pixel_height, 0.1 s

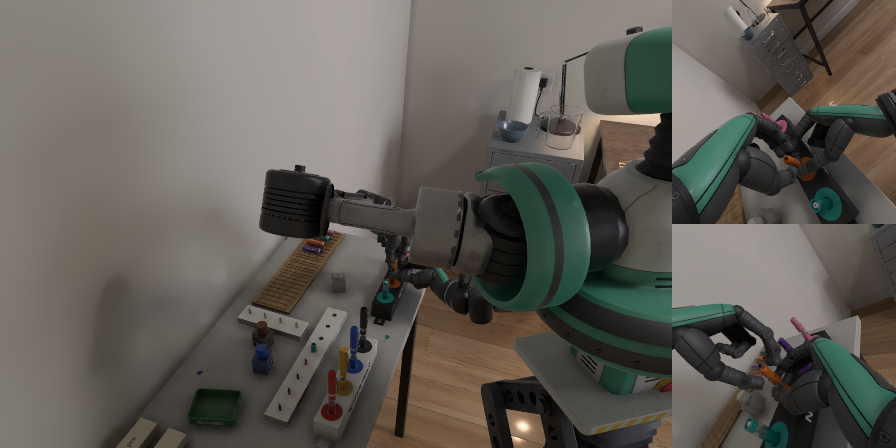R 143 767 988, -95 21 22, 23 -1 97, 7, tips 16 36 124, 25 58 124, 7 58 124, -11 43 56, -22 42 51. L 139 731 991, 0 100 -1, -51 -1 -86, 20, tips 16 -29 124, 24 -65 125, 6 -64 125, -10 -40 66, -22 -39 60. Base. Camera 840, 0 54 84, 100 0 0

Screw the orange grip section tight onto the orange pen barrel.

R394272073500500500493t502525490i497489496m498486494r500500500l500500500 L394259109500470500499t501499500i500500500m500499499r500500500l501499500 B500500500
